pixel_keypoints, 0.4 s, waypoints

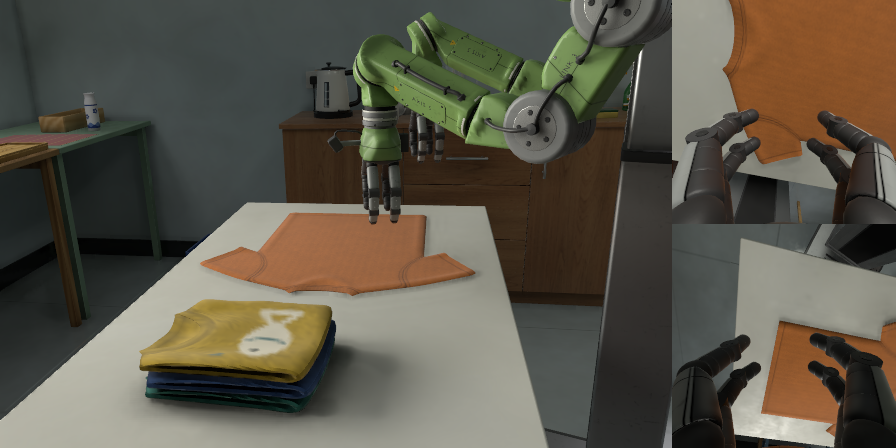R 202 -161 1304, 3 95 31, 6 31 -95, 66, tips 18 -45 147, 18 37 147, -18 37 147, -18 -37 147. L 80 -27 1038, 3 95 31, -6 -31 95, 65, tips 18 45 147, 18 -36 147, -18 -36 147, -18 36 147. Base. Camera 413, -3 -95 -31

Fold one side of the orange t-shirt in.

R587330503580406491592413514t500518500i500488500m500488500r500512500 L561391500553483486568496514t500482500i500511500m500511500r500489500 B500500500
